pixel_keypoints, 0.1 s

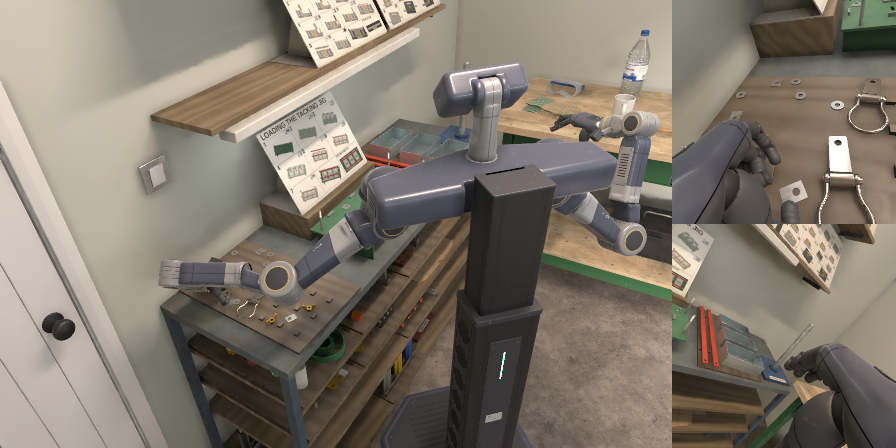R 695 -247 1540, -15 48 86, -43 -82 38, 96, tips 15 -12 123, 21 106 124, 4 106 125, -13 107 122, -28 104 102. L -305 205 1493, 48 72 51, 0 57 -82, 25, tips 16 -19 106, 17 -75 107, 6 -44 74, -10 -41 65, -22 -39 60. Base. Camera 1038, -7 -82 -57

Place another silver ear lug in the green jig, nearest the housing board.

R750337500739399500716356500 L371563501394614498397595503t500501500i500500500m500500500r500500500l501500499
